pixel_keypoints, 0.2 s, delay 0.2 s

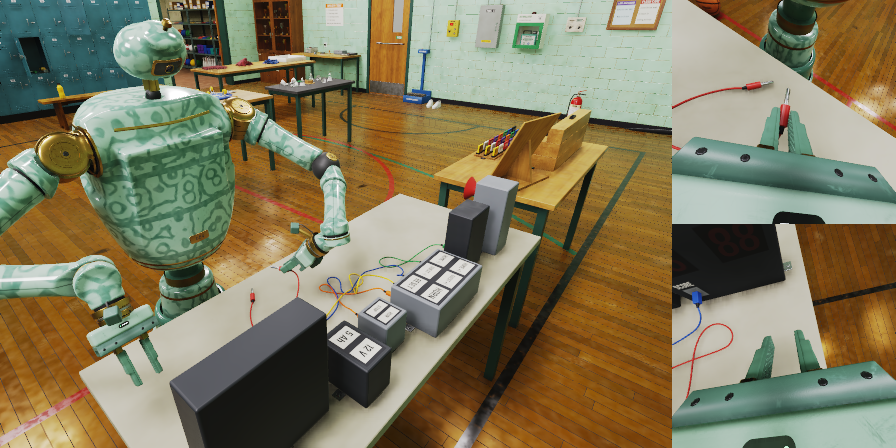R -369 291 764, 44 90 7, -66 37 -66, 30. L -149 129 1171, -71 50 50, 28 -45 85, 12. Base. Camera 754, -1 -88 -47

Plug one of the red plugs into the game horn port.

R283640500324709500299732500 L505512566477551518479556528 B500500500
